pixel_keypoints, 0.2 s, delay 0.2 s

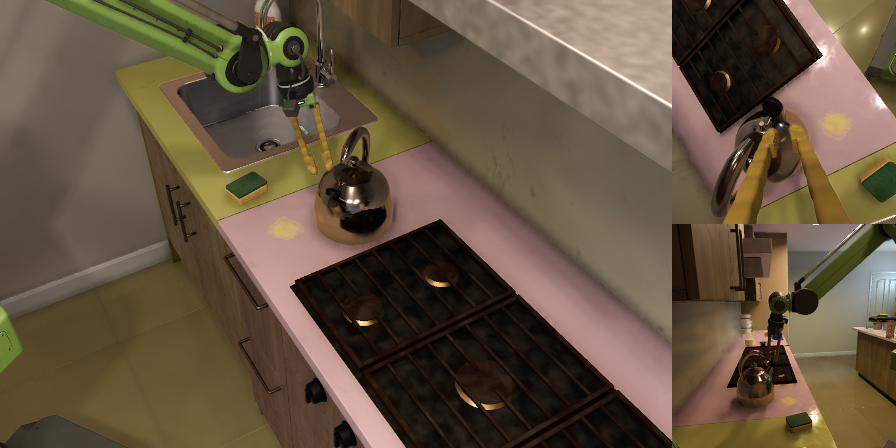R -33 -121 1438, 25 82 52, -96 26 6, 14. Camera 1069, -1 -74 -67

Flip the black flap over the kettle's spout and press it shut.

R476341478495415488478417492
